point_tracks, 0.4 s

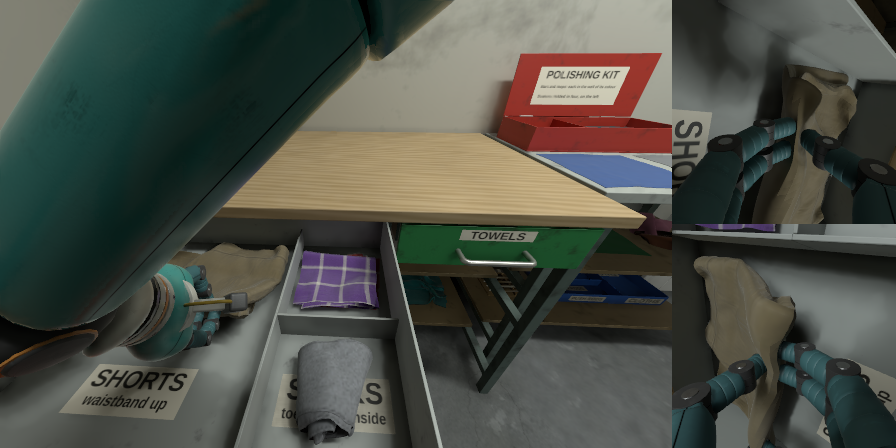R -186 128 341, -11 38 92, 14 92 -37, 3, tips 0 -21 144, 12 -1 145, -12 -1 145. L -346 122 349, -14 37 92, -15 -92 35, 3, tips 0 22 145, 12 2 145, -12 1 145. Base. Head 0 33. Camera 1055, 0 -84 -54
0: (156.1, 307.8, 0.231)
1: (204.6, 304.4, 0.345)
2: (203.6, 321.8, 0.337)
3: (0.000, -0.021, 0.144)
4: (0.012, -0.001, 0.145)
5: (-0.012, -0.001, 0.145)
10: (4.9, 300.9, 0.239)
11: (98.5, 298.7, 0.353)
12: (95.4, 315.6, 0.345)
13: (0.000, 0.022, 0.145)
14: (0.012, 0.002, 0.145)
15: (-0.012, 0.001, 0.145)
base: (0.000, 0.000, 0.000)
head: (0.000, 0.576)

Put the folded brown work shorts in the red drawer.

0: (147.1, 350.8, 0.220)
1: (200.3, 334.0, 0.334)
2: (199.3, 350.0, 0.326)
3: (0.000, -0.003, 0.137)
4: (0.012, -0.015, 0.138)
5: (-0.012, -0.013, 0.138)
10: (-9.1, 341.7, 0.229)
11: (91.6, 327.2, 0.343)
12: (88.7, 342.6, 0.336)
13: (0.000, 0.003, 0.137)
14: (0.012, 0.015, 0.138)
15: (-0.012, 0.014, 0.138)
